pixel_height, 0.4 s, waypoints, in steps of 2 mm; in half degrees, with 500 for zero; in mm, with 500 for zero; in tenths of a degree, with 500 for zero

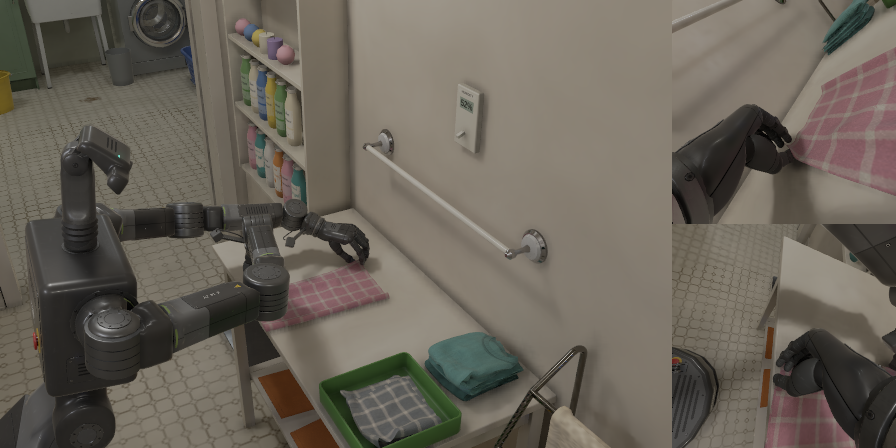R -249 1081 1495, -9 93 -34, -3 34 94, 10, tips 15 34 125, 21 59 126, 4 60 125, -12 60 121, -28 62 109. L 35 1080 1642, 52 85 -6, -79 50 35, 10, tips 16 -35 124, 21 -60 125, 4 -59 125, -12 -60 121, -27 -62 109. Base. Camera 1841, -1 50 86, 100 2 0

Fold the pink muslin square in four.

R250290382503501501509t500495500i500505500m500504500r500504500l500505500 L355258382500500500515t500511500i500495500m500495500r500495500l500495500 B500500500
